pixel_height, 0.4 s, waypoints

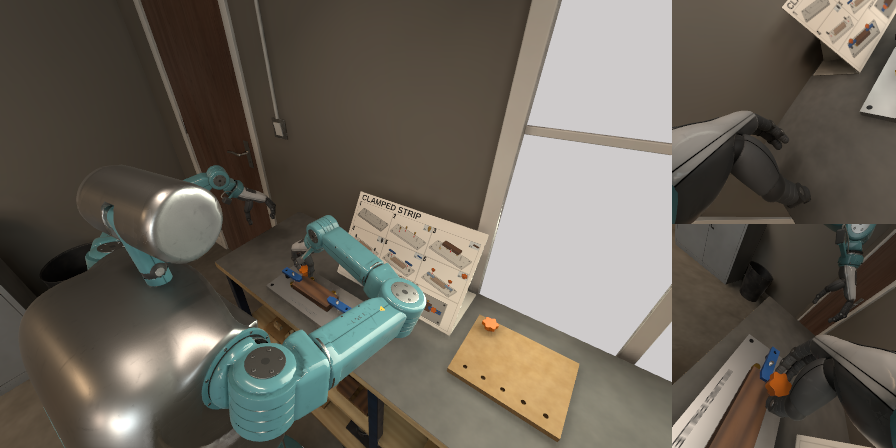R -147 653 709, 0 100 -1, -64 1 76, 31, tips 14 23 124, 24 69 125, 6 70 125. L -331 610 960, -1 100 0, -88 -1 -47, 69, tips 15 -5 125, 24 -88 126, 7 -88 126. Base. Camera 760, -4 56 82, 100 7 0

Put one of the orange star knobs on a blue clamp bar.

R291263099501484500485t501516496i499493498m500492497 L260217150500500500499t500500500i500500500m500500500
